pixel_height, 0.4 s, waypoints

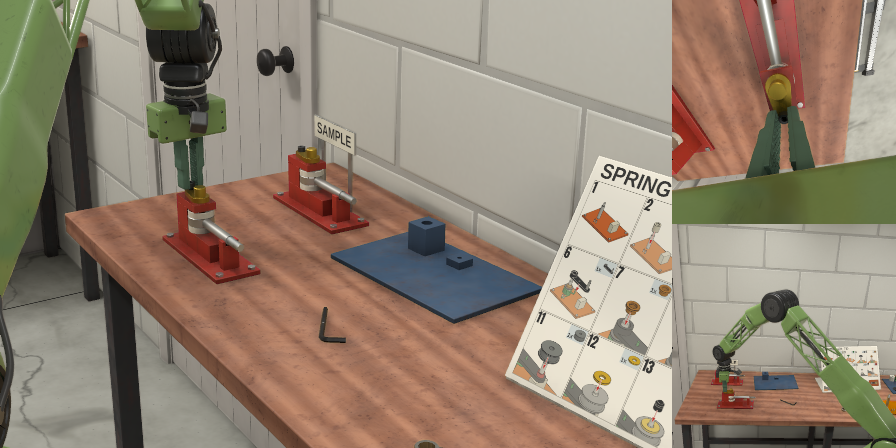R -225 575 1624, 0 100 -1, -82 0 -57, 11. Base. Camera 666, 0 36 93, 100 0 0

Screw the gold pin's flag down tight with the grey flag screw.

R190188092501560500496 B500500500
